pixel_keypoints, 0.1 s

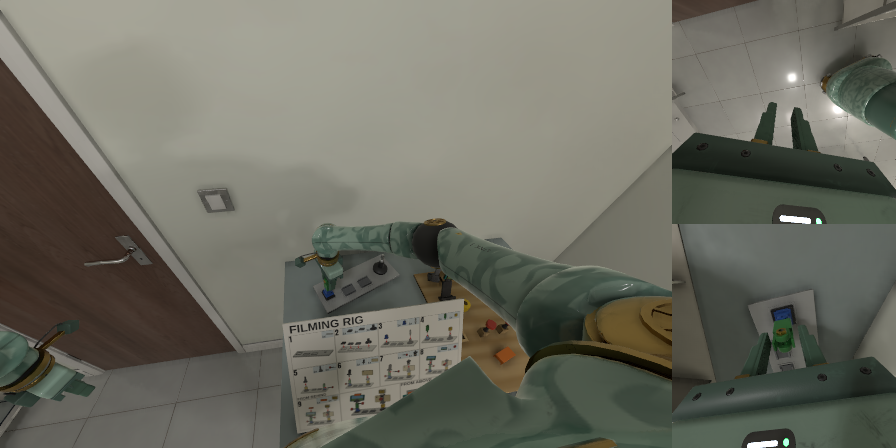R -25 194 760, 0 74 67, -49 -59 65, 39. L -588 379 517, 0 74 67, 96 18 -20, 22. Base. Camera 1606, 0 -74 -67

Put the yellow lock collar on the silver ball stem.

R491549495 L199720500 B500500500
